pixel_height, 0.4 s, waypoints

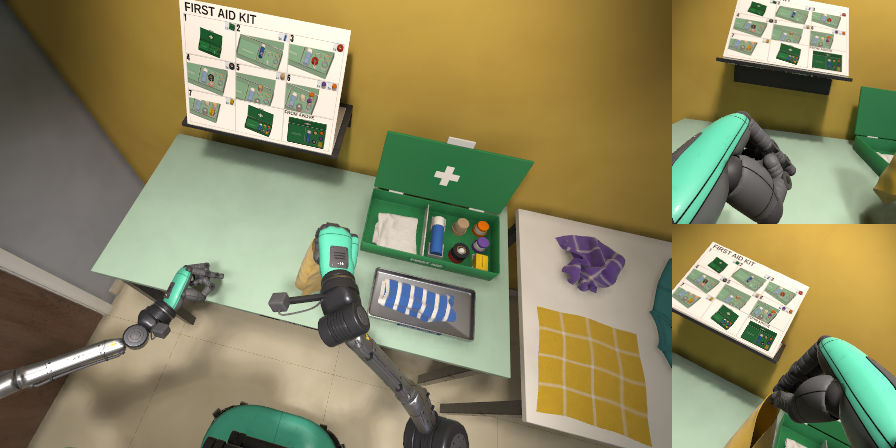R -2 623 310, -21 80 56, 13 -54 83, 0, tips 16 42 124, 17 52 126, 4 46 125, -13 47 122, -28 49 109. L -262 846 303, 76 53 37, 14 43 -89, 0, tips 21 -44 80, 17 -47 124, 6 -43 75, -10 -41 66, -23 -38 60. Base. Camera 1019, 5 87 48, 100 -5 0

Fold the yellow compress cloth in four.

R318236402500500500500t502526488i502483493m500493496r500500500l500501500 L218276173t500499501i500499501m500500500r500501500l500500500 B500500500
